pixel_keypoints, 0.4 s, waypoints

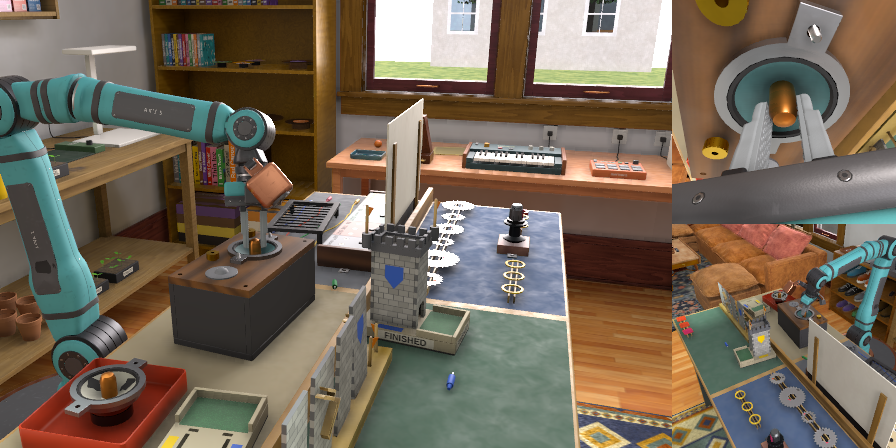R -164 36 1283, 3 100 3, 99 -3 11, 23. Base. Camera 604, 0 -95 -32

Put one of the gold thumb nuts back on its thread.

R417431497405521497432519498 B500499501
